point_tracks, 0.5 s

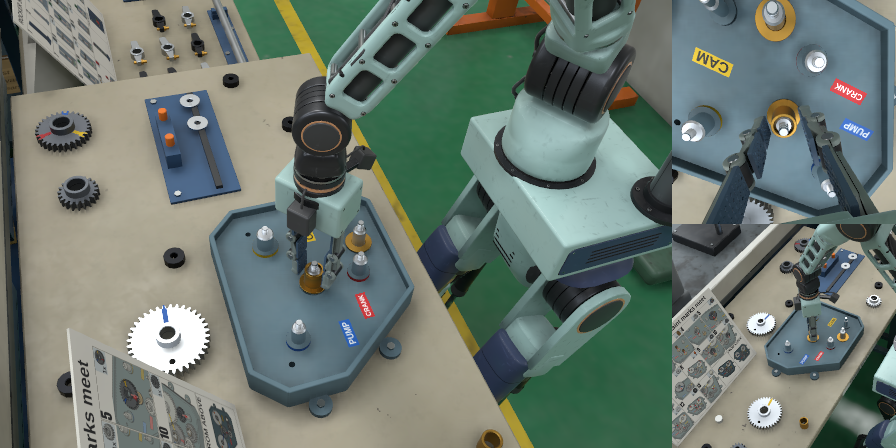R -31 62 945, -6 65 76, 87 41 -28, 37. Base. Camera 828, 7 -65 -75
0: (316.5, 210.7, 0.854)
1: (296.5, 257.4, 0.953)
2: (330.4, 274.5, 0.937)
base: (0.000, 0.000, 0.000)

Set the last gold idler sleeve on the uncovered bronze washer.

0: (350.1, 206.9, 0.786)
1: (323.6, 255.5, 0.887)
2: (363.8, 275.6, 0.870)
